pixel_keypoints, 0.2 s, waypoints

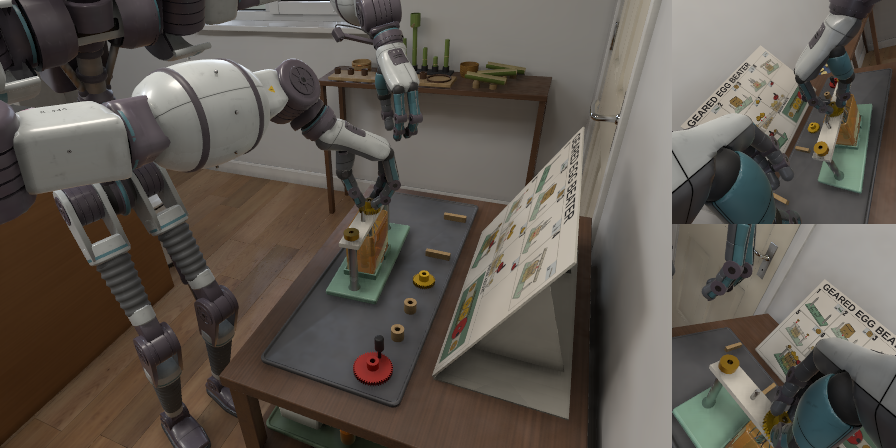R 62 -50 899, 11 83 54, 99 -8 -8, 7, tips 21 42 153, 33 69 154, 9 71 154. L 131 -212 1036, 6 84 54, -40 -48 78, 35, tips 21 -30 153, 34 -86 155, 9 -86 155. Base. Camera 605, -6 -84 -54

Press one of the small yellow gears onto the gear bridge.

R527371499526460498537459499t501511497i499495498m500496499 L560271499552347501567361496t500500500i500500500m500500500 B500500500
